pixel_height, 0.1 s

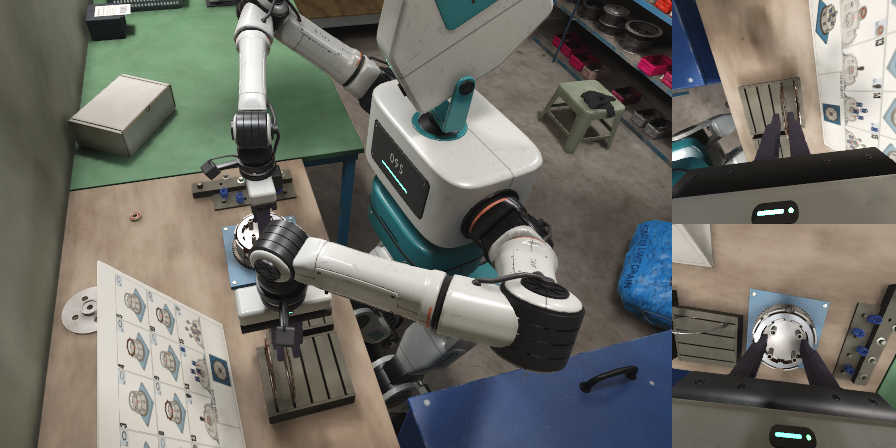R -120 775 675, 0 100 0, -28 0 96, 60. L -46 727 373, 1 100 0, -97 1 -26, 14. Base. Camera 855, 3 74 67, 100 -5 0

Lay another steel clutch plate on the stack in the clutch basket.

R262230072500500500502 L287350122500500500500 B500500500
